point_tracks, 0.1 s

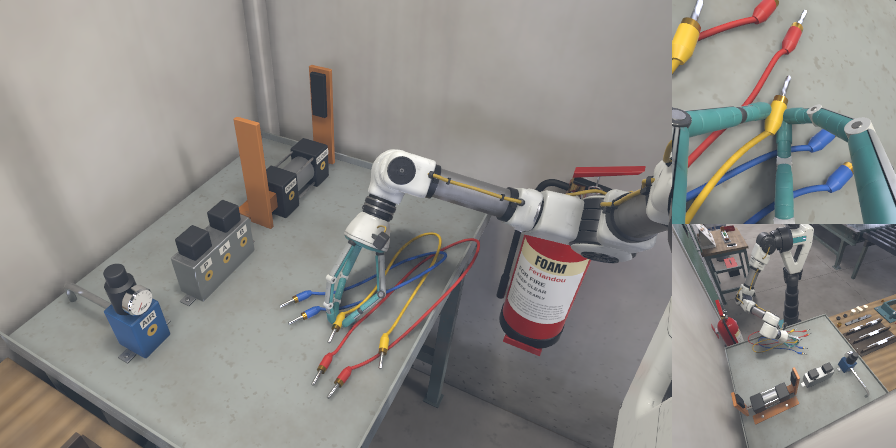R -1 174 950, -37 93 7, -88 -37 29, 6, tips 0 -20 198, 4 2 201, -3 2 201. Base. Camera 763, -2 -76 -65
0: (358.3, 256.8, 0.942)
1: (340.7, 319.0, 0.946)
2: (328.5, 313.2, 0.954)
3: (0.000, -0.020, 0.198)
4: (0.004, 0.002, 0.201)
5: (-0.003, 0.002, 0.201)
base: (0.000, 0.000, 0.000)

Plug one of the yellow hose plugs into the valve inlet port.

0: (358.2, 256.2, 0.941)
1: (351.4, 323.7, 0.939)
2: (317.8, 307.7, 0.959)
3: (0.000, 0.009, 0.187)
4: (-0.037, -0.022, 0.175)
5: (0.037, -0.021, 0.175)
